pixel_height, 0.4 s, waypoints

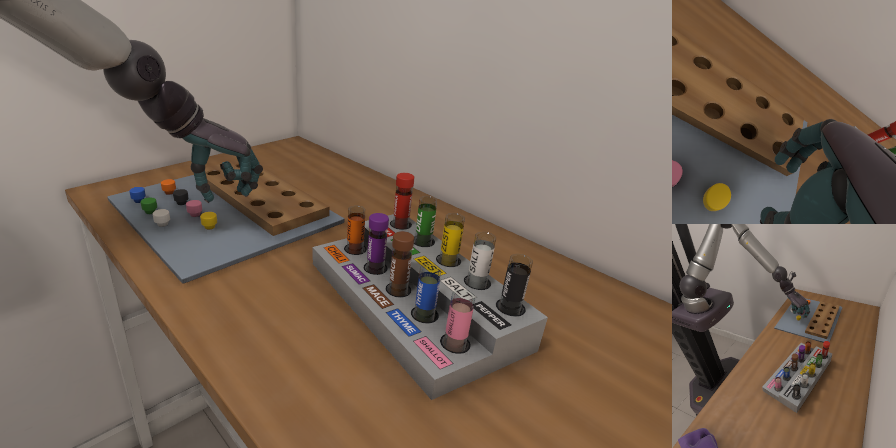R -176 342 732, 0 100 0, 83 0 55, 45, tips 15 17 124, 24 76 125, 6 77 125, -10 40 66, -22 39 60. Base. Camera 435, 1 48 88, 100 -2 0

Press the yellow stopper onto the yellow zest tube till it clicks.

R206202058500500500499t500500500i500500500m500500500r500500499l500500500
